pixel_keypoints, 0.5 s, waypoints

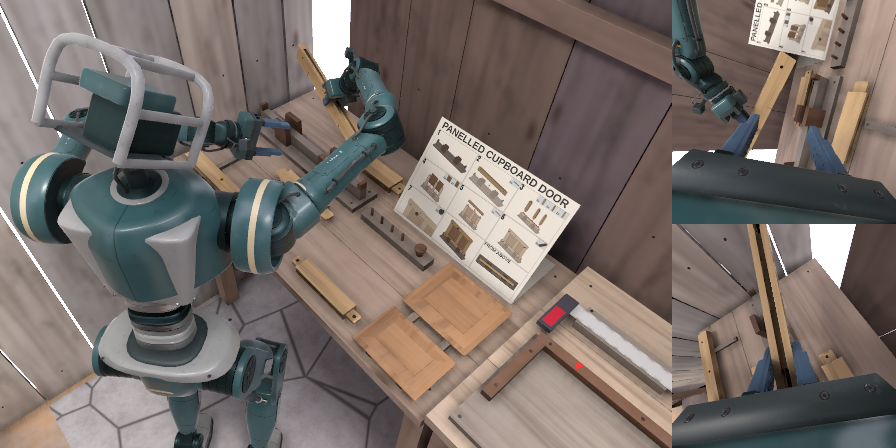R -13 -352 1560, -40 14 91, 88 -21 42, 24. L -143 -219 1413, 84 -1 55, -32 80 51, 67. Base. Camera 1170, 1 -66 -75

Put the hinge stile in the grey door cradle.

R479326537463358536472351533 L401366500 B500500500
